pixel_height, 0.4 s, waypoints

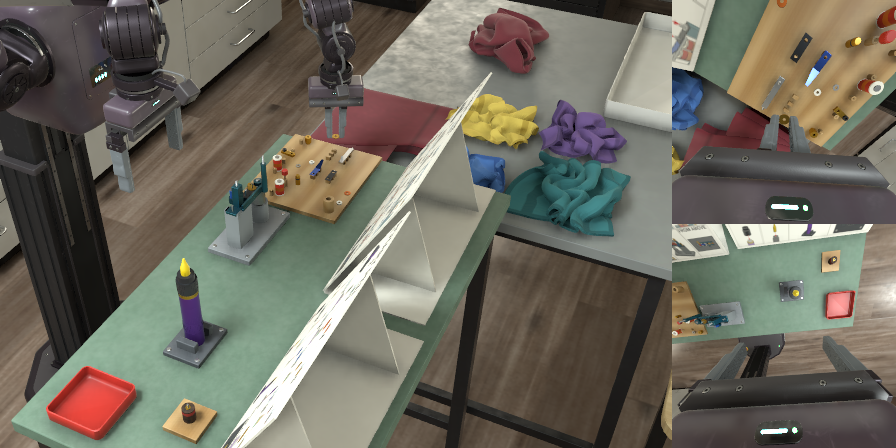R -268 719 1021, 0 100 0, -44 0 -90, 110. L 3 984 1510, 0 100 0, -100 0 -6, 14. Base. Camera 1047, 0 63 77, 100 0 0

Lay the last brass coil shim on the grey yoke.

R150161328500500500500 L298123156500526500496 B500500500
